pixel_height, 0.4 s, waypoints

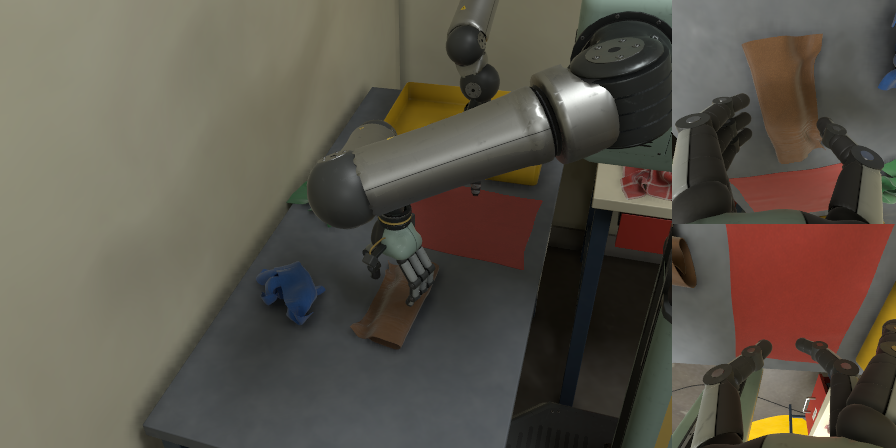R 238 874 1253, 2 100 -1, 20 1 98, 27, tips 0 -23 145, 23 103 129, 0 21 146, -23 103 129. L 48 912 994, -1 100 0, -77 -1 63, 77, tips 0 49 145, 23 -47 147, 0 -46 147, -23 -47 147. Base. Camera 998, -4 61 79, 100 7 0

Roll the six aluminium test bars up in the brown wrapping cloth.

R494170128500484503501t500500500i500500500m500500500r500500500 L406279069500469500501t500501500i500499500m500499500r500499500 B500500500
